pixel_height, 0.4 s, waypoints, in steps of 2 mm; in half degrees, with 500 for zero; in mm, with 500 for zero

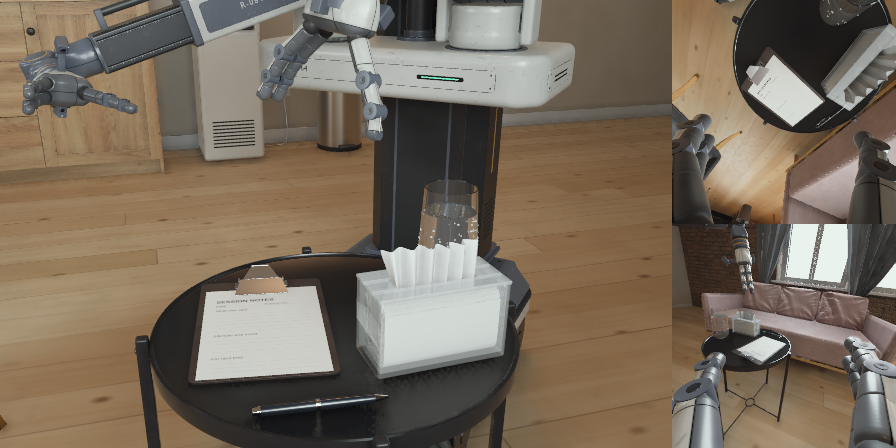R -389 192 1018, 55 7 -83, -81 -18 -56, 126, tips 0 -75 146, 12 74 147, -12 74 147. L -20 149 750, -24 97 -8, 70 12 -71, 126, tips 0 84 140, 12 -83 141, -12 -83 141. Camera 925, 0 36 93, 100 0 0

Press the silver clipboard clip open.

L275129376504557469500t500500500i500499499m500499499
